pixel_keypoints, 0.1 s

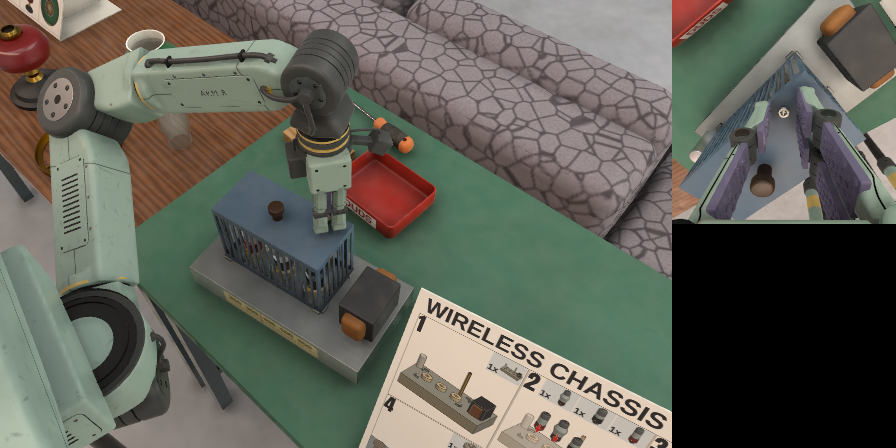R -12 -17 797, 2 59 81, 20 79 -58, 22. Base. Camera 833, -2 -59 -81

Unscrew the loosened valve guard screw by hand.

R487395501491473493490490509 B500500500
